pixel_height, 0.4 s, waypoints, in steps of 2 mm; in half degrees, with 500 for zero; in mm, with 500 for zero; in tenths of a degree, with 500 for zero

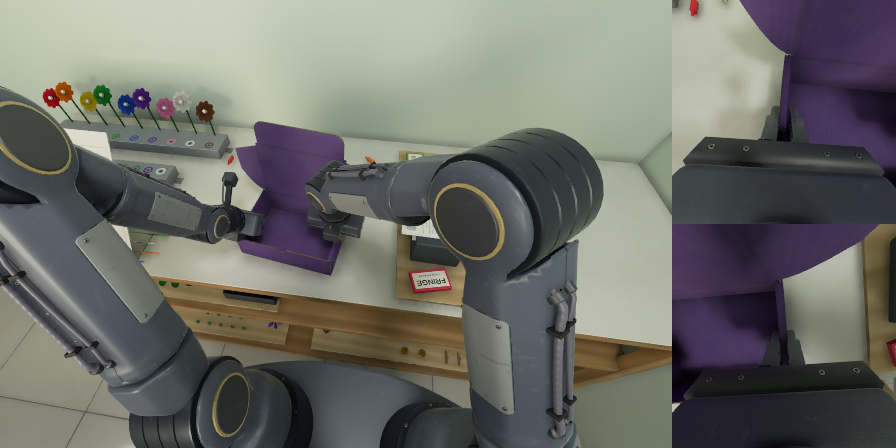R 8 589 407, 7 97 23, 96 0 -28, 9. L -201 609 471, 18 76 63, 96 0 -27, 13. Base. Camera 1403, 0 80 60, 100 0 0

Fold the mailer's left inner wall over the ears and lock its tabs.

R338235407500500500498 L255217397501499500493 B500500500
